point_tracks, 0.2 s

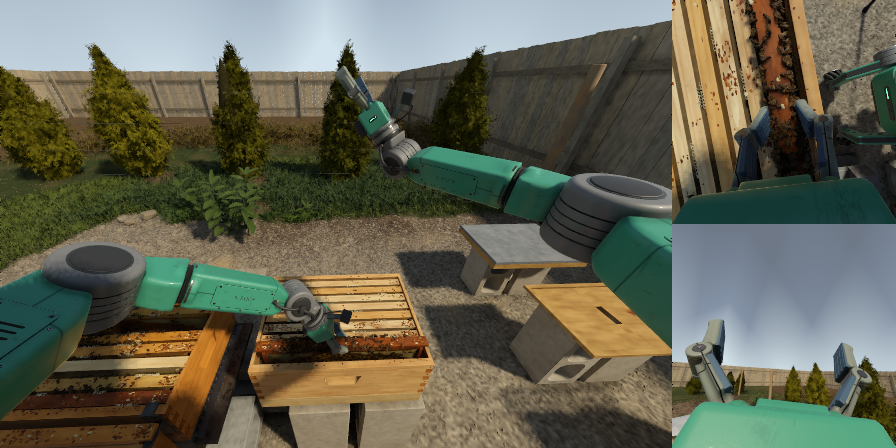R 29 -327 492, -57 -80 -17, 33 -41 85, 116. L 17 333 629, 52 72 47, 3 53 -85, 28. Base. Camera 1267, 0 -85 -53
0: (377.6, 122.1, 0.512)
1: (338.4, 68.8, 0.434)
2: (355.7, 78.2, 0.549)
10: (317.5, 319.6, 0.573)
11: (341.6, 350.3, 0.608)
12: (340.6, 333.6, 0.649)
base: (0.000, 0.000, 0.000)

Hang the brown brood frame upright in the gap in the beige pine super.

0: (377.7, 121.9, 0.511)
1: (338.3, 68.6, 0.433)
2: (355.7, 78.0, 0.549)
10: (317.3, 320.2, 0.574)
11: (341.1, 345.7, 0.622)
12: (340.6, 338.7, 0.639)
